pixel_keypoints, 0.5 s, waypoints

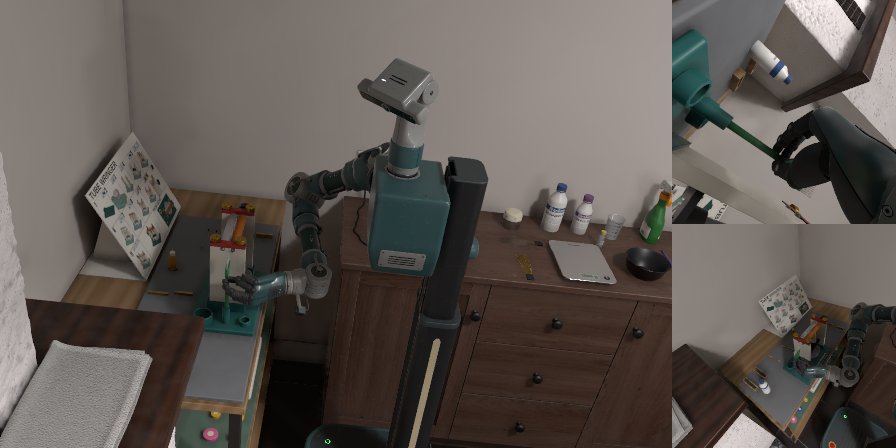R -269 148 1688, -92 -31 22, -35 48 -80, 6, tips 15 36 124, 23 57 125, 6 57 126, -10 43 56, -22 41 51. Base. Camera 1194, 10 -85 -52

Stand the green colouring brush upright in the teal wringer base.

R436615505395589503392595506t501509497i499495498m500496499r500500500l500500500 B500500500
